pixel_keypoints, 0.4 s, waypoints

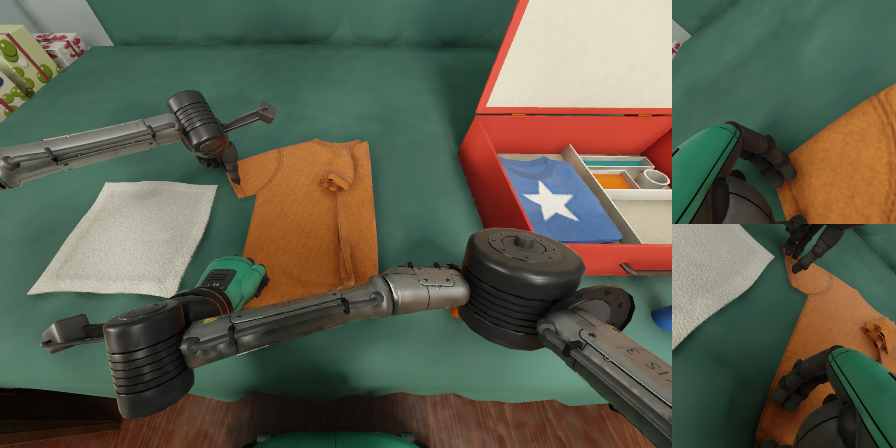R -156 122 422, 0 56 83, 2 -83 56, 32, tips 14 23 124, 23 70 126, 6 70 125, -10 40 66, -22 39 59. L -227 -114 580, 0 56 83, 47 73 -50, 32, tips 15 -23 124, 24 -70 125, 6 -70 126, -10 -40 66, -22 -39 60. Base. Head 0 27. Camera 435, 0 -56 -83

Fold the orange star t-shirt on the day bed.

R375566507400639502408587508t500500500i501500499m500500500r500500500l500500500 L377355509400434511395415505t500500500i500499500m500500500r500500501l500500501 B500500500
